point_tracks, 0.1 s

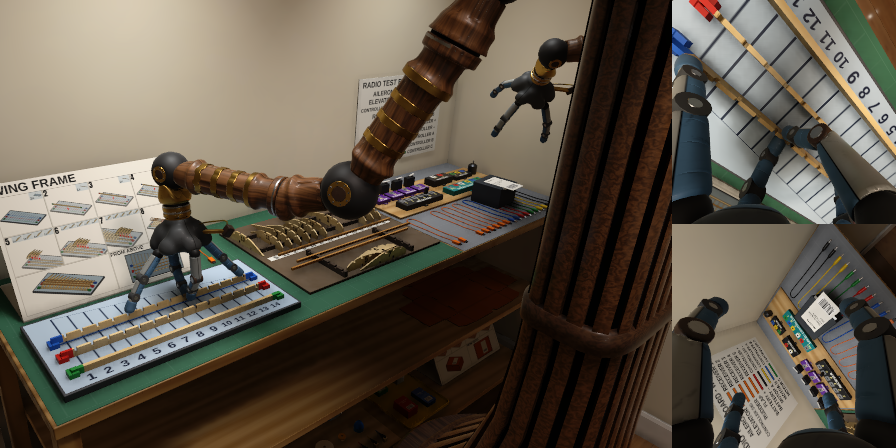R 588 -349 1844, -6 44 90, -77 55 -32, 195, tips 0 -110 179, 109 0 179, 0 109 179, -109 0 179. L -337 156 1307, 6 96 29, 66 18 -73, 0, tips 0 9 178, 136 0 166, 0 -9 178, -136 0 165. Base. Camera 1483, 5 -91 -40
0: (531.3, 90.4, 1.737)
1: (539.8, 98.5, 1.879)
2: (494.8, 131.2, 1.810)
3: (0.000, -0.110, 0.179)
4: (0.109, 0.000, 0.179)
5: (0.000, 0.109, 0.179)
6: (-0.109, 0.000, 0.179)
10: (180.4, 241.6, 1.272)
11: (189.6, 292.6, 1.300)
12: (185.4, 290.2, 1.314)
13: (0.000, 0.009, 0.178)
14: (0.136, 0.000, 0.166)
15: (0.000, -0.009, 0.178)
16: (-0.136, 0.000, 0.165)
base: (0.000, 0.000, 0.000)

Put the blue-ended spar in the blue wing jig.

0: (531.3, 90.4, 1.737)
1: (539.7, 98.5, 1.879)
2: (494.8, 131.2, 1.810)
10: (181.2, 242.2, 1.269)
11: (188.8, 292.8, 1.301)
12: (184.6, 290.0, 1.315)
13: (0.000, -0.021, 0.155)
14: (0.130, 0.000, 0.171)
15: (0.000, 0.031, 0.142)
16: (-0.128, 0.000, 0.170)
